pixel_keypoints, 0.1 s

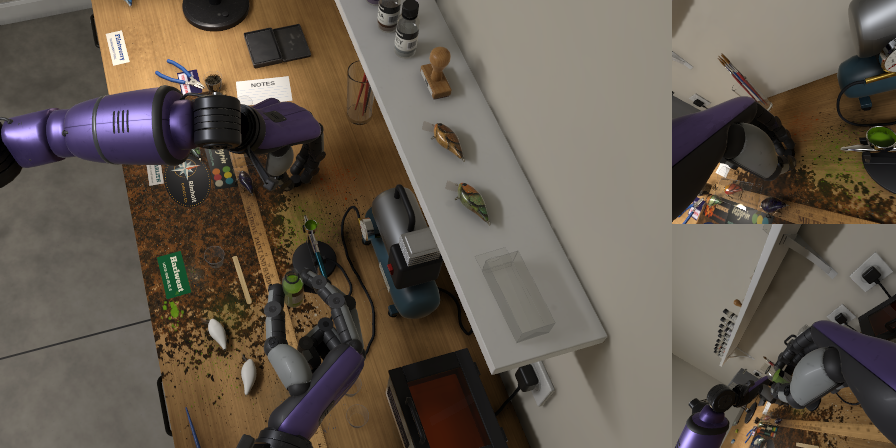R -67 111 1235, -36 -81 47, 93 -30 19, 26, tips 26 54 217, 42 106 220, 11 106 219, -18 75 98, -39 73 89. L -90 -104 1616, -1 51 86, -69 62 -38, 13, tips 26 -62 217, 42 -101 219, 11 -101 219, -17 -72 99, -38 -72 90. Camera 1366, 1 -51 -86

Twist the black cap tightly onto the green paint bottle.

R484694500450603501468593499t503530491i498485495m500488495r500500500l501500500 L456377500455431501461423498t501489497i499506498m499506497r499497499l501500499
